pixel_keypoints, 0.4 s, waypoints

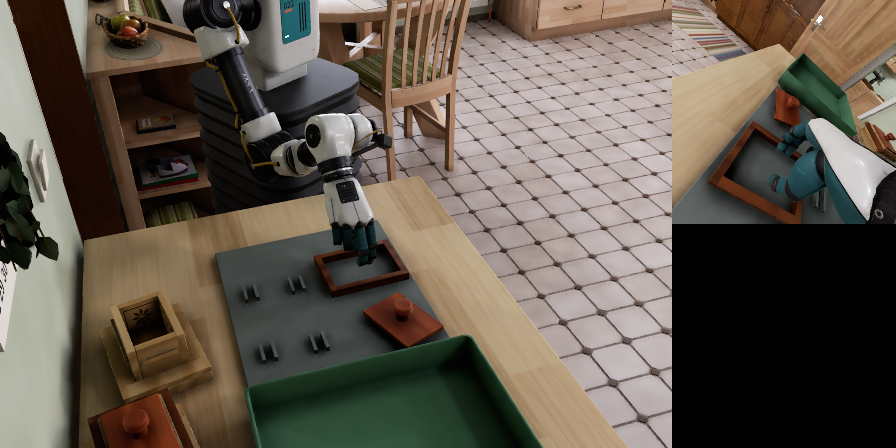R 45 50 1322, 7 85 52, 30 48 -82, 35, tips 15 22 125, 23 72 126, 6 72 125, -10 40 66, -21 39 59. Base. Camera 1679, -5 -83 -56

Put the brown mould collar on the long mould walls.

R520454500513516518534563480t500448487i498555484m499548490r496544549l497519540 B500500500
